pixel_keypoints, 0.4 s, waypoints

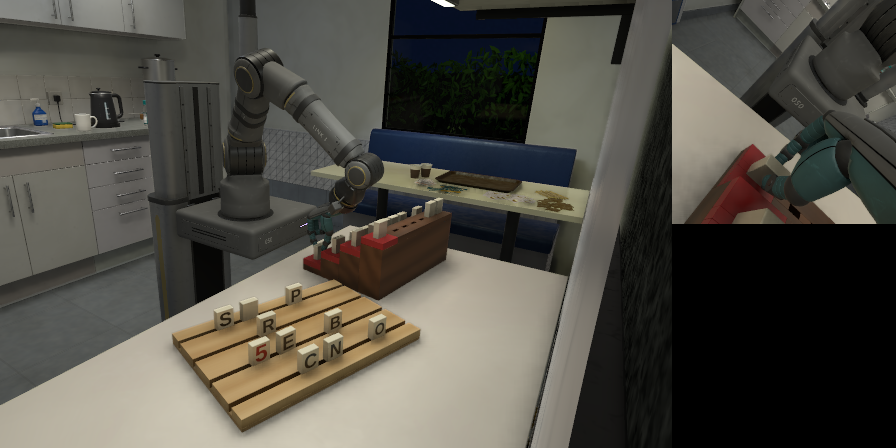R -37 49 982, -3 94 33, -75 -24 62, 5, tips 13 27 104, 13 51 105, 5 38 53. Base. Camera 1274, 4 -95 -32

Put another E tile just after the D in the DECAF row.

R484455500488533498478527502t500498500i499503500m500499504 B500500500
